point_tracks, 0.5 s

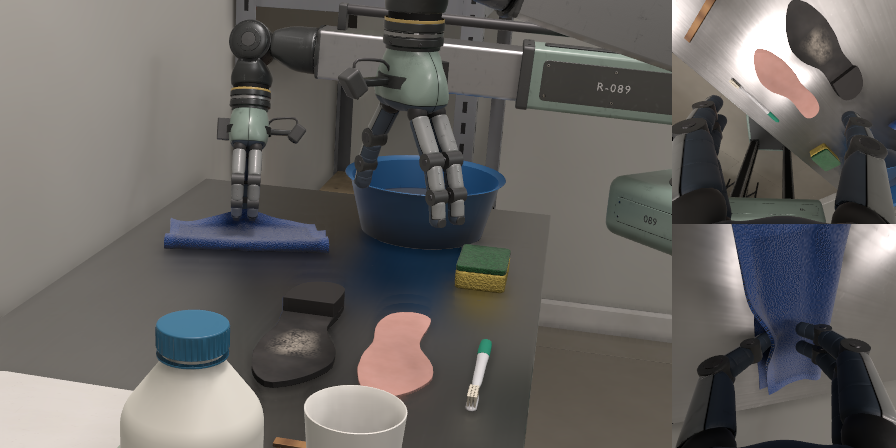R -133 -20 1468, -5 100 -5, 8 -4 -100, 26, tips 0 -22 145, 12 21 146, -12 21 146. L 69 -33 1033, -4 95 30, -52 -28 81, 126, tips 0 75 145, 12 -74 147, -12 -74 147. Camera 462, 4 -95 -30
0: (248.0, 127.2, 1.474)
1: (243.9, 210.0, 1.491)
2: (243.7, 208.1, 1.445)
3: (0.000, -0.022, 0.145)
4: (0.012, 0.021, 0.146)
5: (-0.012, 0.021, 0.146)
10: (410.0, 74.0, 0.997)
11: (363.3, 174.0, 1.092)
12: (445.9, 209.7, 0.974)
13: (0.000, 0.075, 0.145)
14: (0.012, -0.074, 0.147)
15: (-0.012, -0.074, 0.147)

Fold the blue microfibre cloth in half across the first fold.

0: (248.9, 112.1, 1.464)
1: (246.2, 194.8, 1.489)
2: (243.5, 194.6, 1.443)
4: (0.012, 0.021, 0.147)
10: (410.4, 74.0, 0.997)
11: (363.5, 173.9, 1.091)
12: (446.1, 209.7, 0.974)
